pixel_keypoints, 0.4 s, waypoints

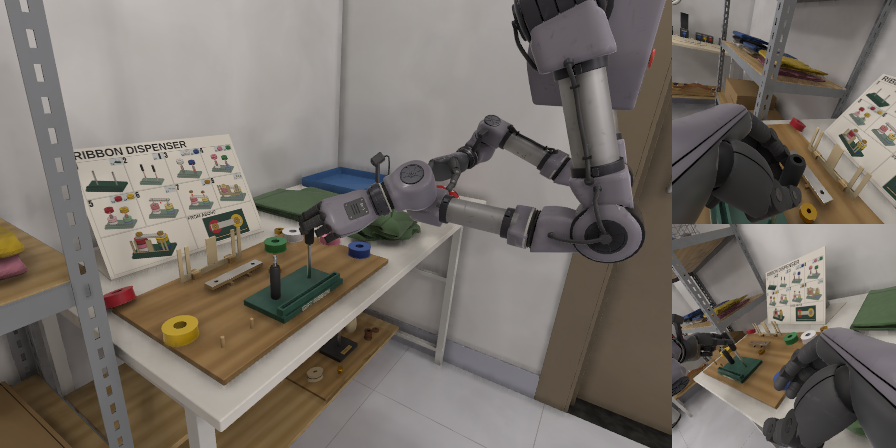R 271 -98 1024, -24 76 -61, -97 -12 23, 29, tips 15 25 125, 22 69 126, 5 69 125, -13 70 122, -33 70 109. L -50 0 805, -61 37 70, 70 -15 70, 15, tips 15 -33 125, 22 -63 126, 5 -61 125, -12 -42 58, -28 -39 52. Base. Camera 437, 3 -94 -35

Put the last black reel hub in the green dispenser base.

R606398500t500500500i500500500m500499500r500500500l500500500 L512481511478513504471516517t501491498i500504499m500505498r500500500l500500500 B500500500
